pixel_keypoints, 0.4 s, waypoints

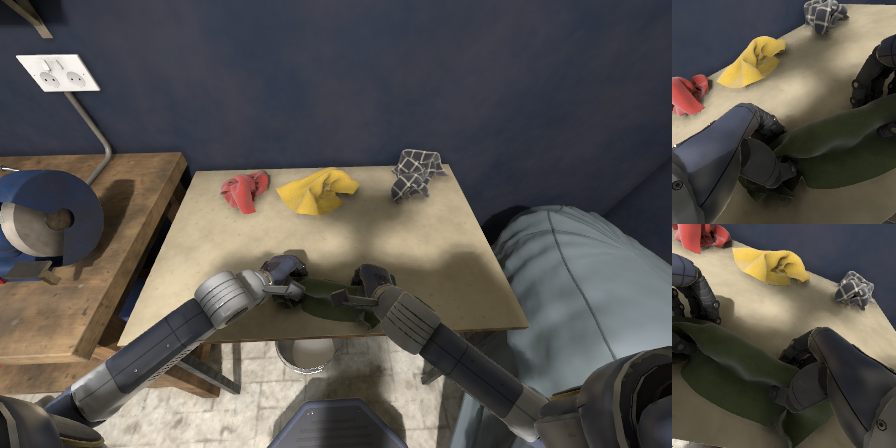R 47 162 625, -30 54 79, 11 -80 59, 28, tips 15 24 124, 21 66 125, 4 67 125, -12 66 122, -28 62 109. L -84 147 637, 31 59 74, -11 80 -59, 25, tips 15 -26 124, 20 -65 125, 4 -66 126, -12 -68 121, -28 -61 109. Base. Head -3 50. Camera 1402, 0 -64 -77

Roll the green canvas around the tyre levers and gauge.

R540572503518612509520592496t500511498i500494498m500496499r500498500l500500500 L440554501463599508466582494t501484496i500508498m500507498r500502499l500499500 B499500500 E497500
